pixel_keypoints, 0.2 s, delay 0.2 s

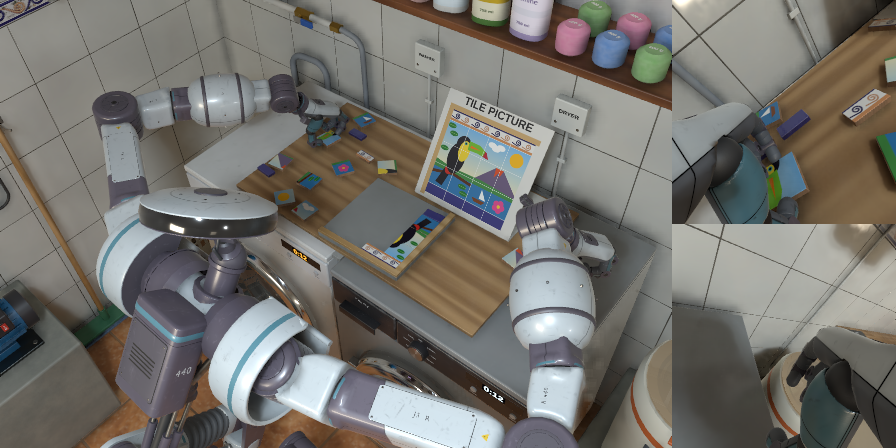R 528 115 1431, 9 68 73, 99 -15 1, 37, tips 23 18 142, 23 97 143, 9 54 93. L -22 -260 2029, 10 67 74, -79 50 -35, 31, tips 24 -23 135, 24 -93 138, 8 -54 93. Base. Camera 1314, -8 -68 -73

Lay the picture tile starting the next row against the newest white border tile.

R751522502727581501756574501t500500500i500500500m500500499 L488333506487382507496375504t501484499i503516495m500500495 B500500500
